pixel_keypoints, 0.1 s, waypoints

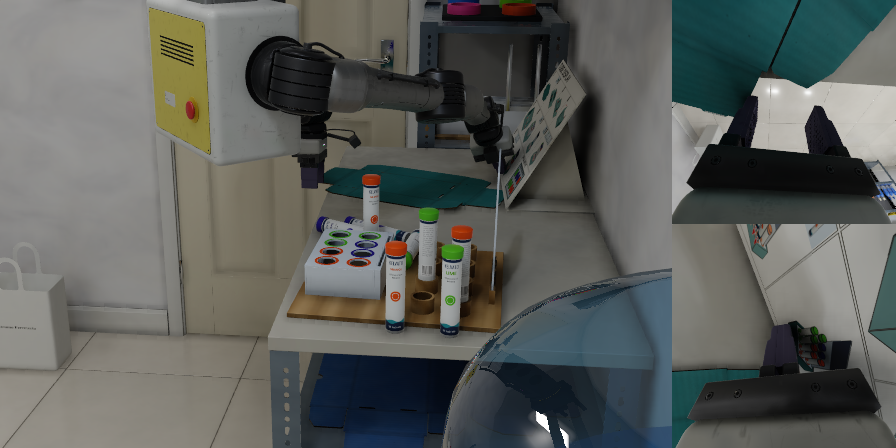R 402 -143 2275, 39 63 67, 91 -17 -37, 0. L -55 -104 2219, 0 97 24, -19 24 -95, 60. Base. Camera 1528, 0 -94 -34

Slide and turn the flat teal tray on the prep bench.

R655361498663413499674410498 L475363502471443500478433503 B500500500
